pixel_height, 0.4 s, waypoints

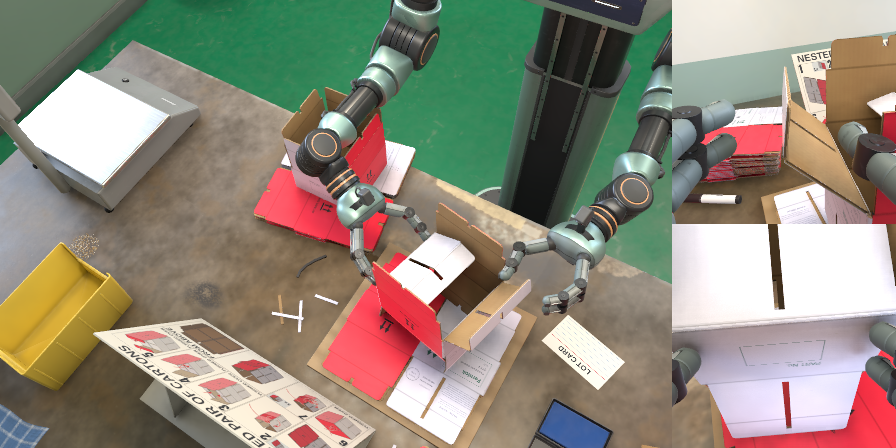R 0 977 512, 57 44 -69, -77 0 -64, 104, tips 0 -61 145, 12 60 147, -12 60 147. L 196 893 400, -75 -4 -66, -66 18 73, 64, tips 0 43 145, 12 -38 146, -12 -38 147. Base. Camera 1151, -10 85 51, 99 12 0

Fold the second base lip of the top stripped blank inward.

R399254175500500500501t500500501i500500500m500500500 L547285245483515490499t500498500i500500500m500499500
